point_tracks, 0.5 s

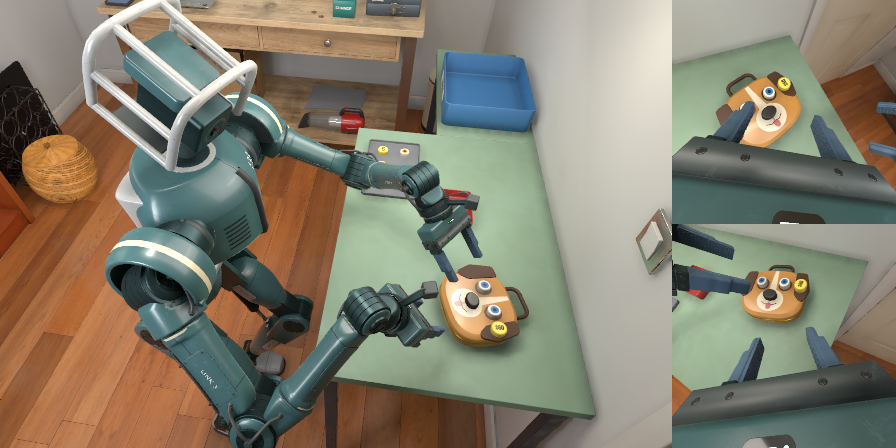R 179 183 891, 62 21 76, 48 66 -58, 60. L 274 86 967, 49 85 21, -71 53 -47, 80. Base. Camera 1780, 0 -66 -75
0: (394.2, 312.7, 0.800)
1: (414.2, 300.9, 0.914)
2: (438.4, 332.4, 0.868)
10: (438.5, 215.5, 0.941)
11: (449.5, 276.9, 0.943)
12: (476.4, 250.2, 0.990)
base: (0.000, 0.000, 0.000)

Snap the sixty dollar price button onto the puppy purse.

done
